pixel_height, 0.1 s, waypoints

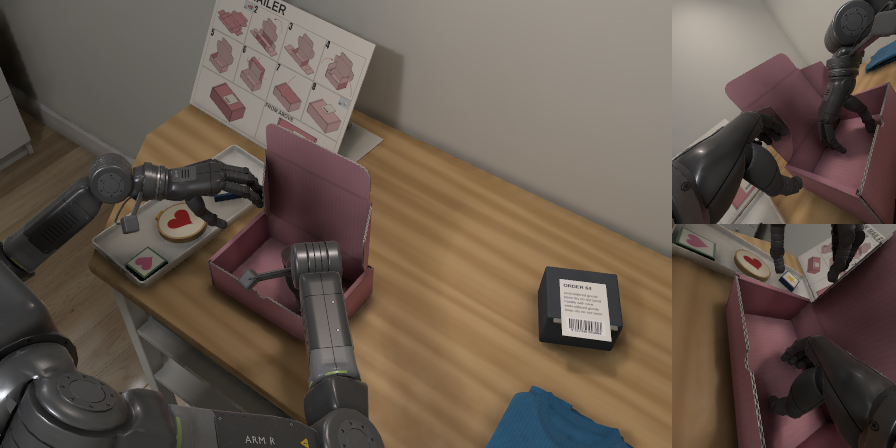R -78 1030 781, 0 100 0, -24 0 97, 60, tips 15 12 124, 21 87 125, 4 88 125, -13 89 122, -27 89 109. L -181 924 877, 56 82 10, -81 57 -13, 68, tips 15 -6 124, 22 -90 126, 4 -88 126, -12 -88 122, -27 -88 109. Base. Camera 1047, -1 74 68, 100 1 0

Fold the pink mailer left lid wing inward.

R298297005500500500505t500495500i500499500m500500500r500499501l499501500 L228203123499517500501t500500500i500500500m500500500r500500500l499499500 B500500500
